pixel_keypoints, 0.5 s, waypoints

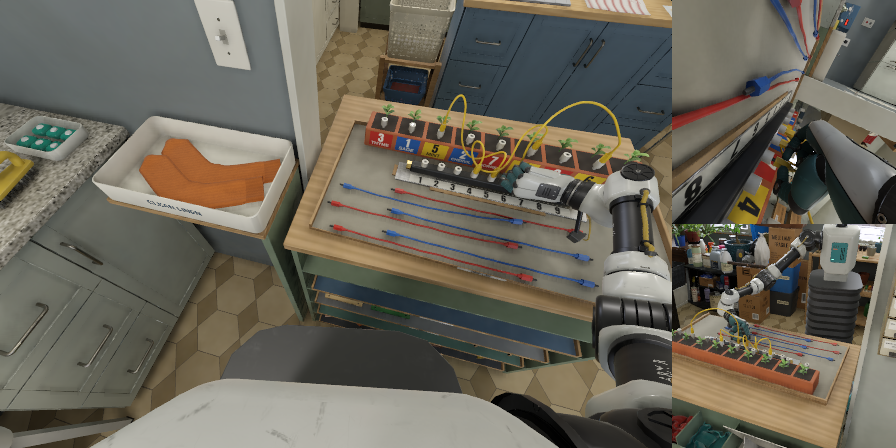R 461 -135 740, -3 -61 79, -100 7 1, 2, tips 17 34 107, 18 57 108, 7 45 62, -10 43 56, -22 42 51. Base. Head 3 57. Camera 632, 0 -53 -85

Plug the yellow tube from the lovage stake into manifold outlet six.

R702459498677423499672423499t500499500i500501500m500501499r500500499l500500500 B500500500
